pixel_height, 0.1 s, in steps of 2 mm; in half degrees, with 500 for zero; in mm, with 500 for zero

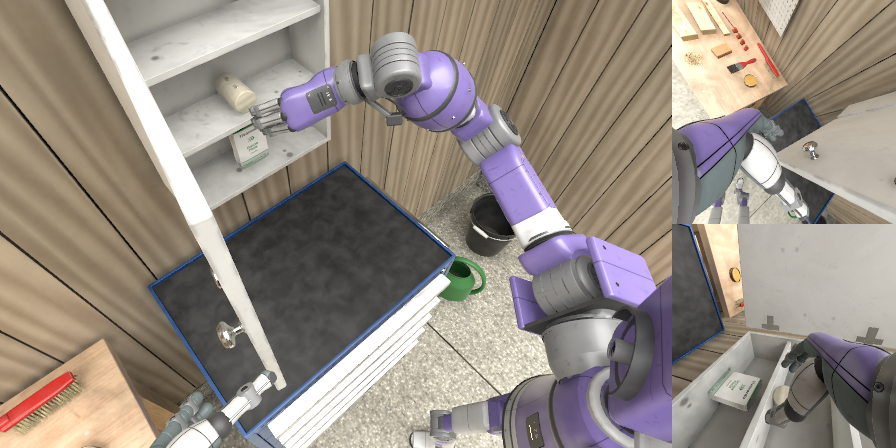R -95 467 555, -57 55 61, -73 0 -69, 67, tips 15 6 125, 21 88 126, 4 88 126, -13 88 122. L -110 434 86, 37 46 81, 72 -69 6, 96, tips 15 12 123, 21 -106 124, 4 -106 125, -13 -107 122. Camera 1909, 0 82 57, 100 0 0

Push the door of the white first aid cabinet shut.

R310104725499490498501t500500500i500500500m500500500r500500500 L200385733515488481500
